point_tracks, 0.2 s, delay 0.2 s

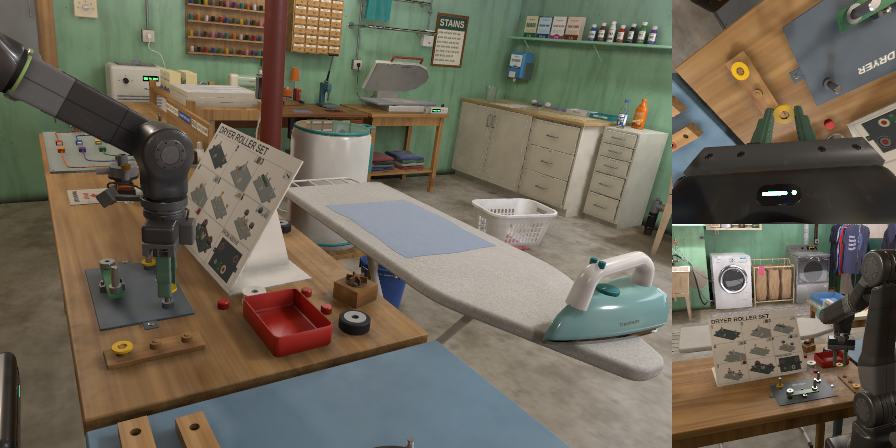R -276 99 855, -8 94 33, -10 -34 93, 29. Base. Camera 501, 9 -94 -34
0: (164.0, 214.3, 0.815)
1: (163.2, 290.4, 0.832)
2: (169.1, 277.0, 0.878)
base: (0.000, 0.000, 0.000)

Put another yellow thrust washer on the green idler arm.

0: (127.7, 179.6, 0.853)
1: (129.5, 249.7, 0.884)
2: (132.5, 245.1, 0.903)
